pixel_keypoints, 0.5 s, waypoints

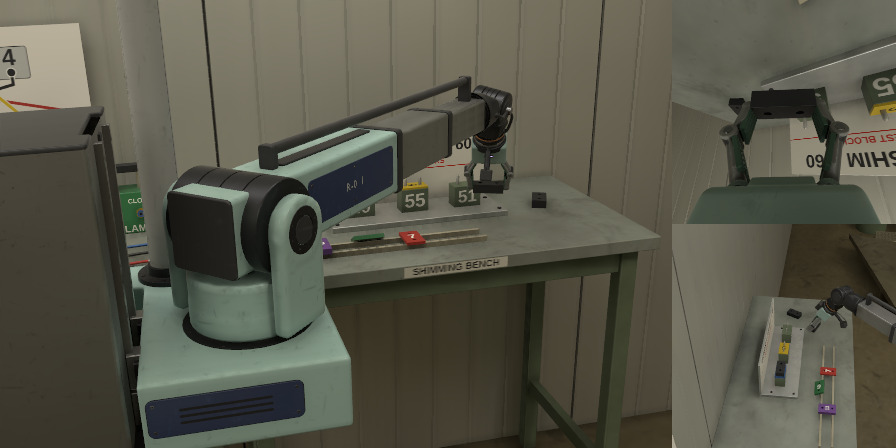R 341 -92 1670, 14 64 75, -98 -3 21, 66. Base. Camera 578, -4 -94 -33

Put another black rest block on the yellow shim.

R591354524602411531569415516
